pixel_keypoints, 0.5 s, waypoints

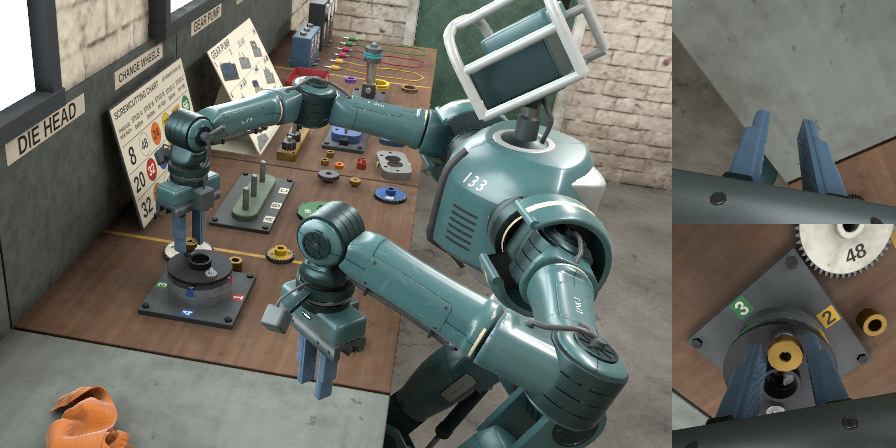R -260 30 1323, -9 88 46, 56 -34 75, 32. L -26 195 933, -10 89 45, -62 -41 67, 25. Base. Camera 760, 9 -88 -47

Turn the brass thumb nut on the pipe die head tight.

R353432500359534500349514500 L487611500 B500500500
